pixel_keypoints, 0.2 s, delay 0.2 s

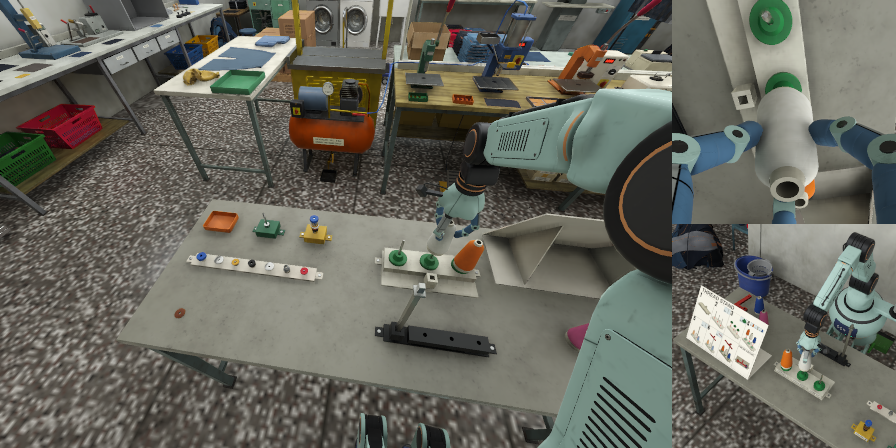R 285 17 641, 1 64 77, 75 -52 42, 39, tips 0 -26 146, 25 15 146, -24 14 146. Base. Camera 1483, 0 -65 -76

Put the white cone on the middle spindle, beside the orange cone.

R618480564598531561606518550t500510496i486494495m514492494 B500500500
